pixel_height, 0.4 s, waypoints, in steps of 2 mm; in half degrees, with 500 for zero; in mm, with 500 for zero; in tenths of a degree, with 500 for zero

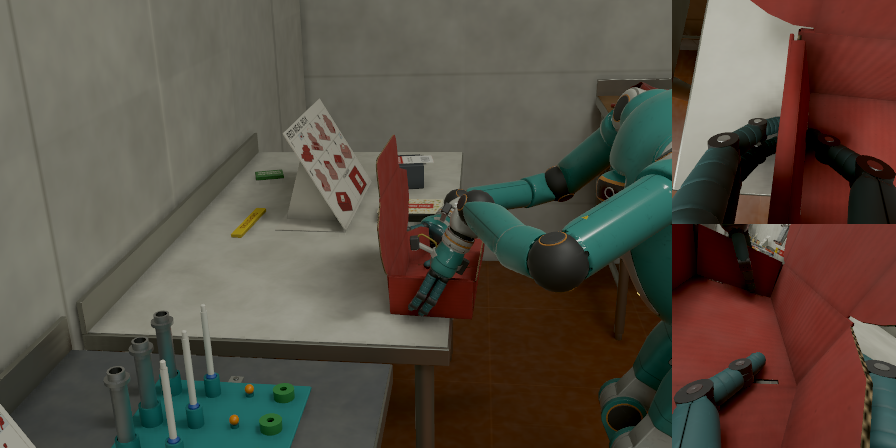R 155 724 1684, -51 25 -82, -82 -43 38, 46, tips 0 -27 144, 12 39 147, -12 32 146. L 132 724 1440, -48 88 4, 16 4 99, 18, tips 0 29 144, 12 -6 146, -12 -7 146. Base. Camera 1548, -2 35 94, 100 5 0

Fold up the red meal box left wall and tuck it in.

R417263404502500503505t500492502i500494500m500500500 L414303413503502508482t500483494i500526488m500526488 B500500500
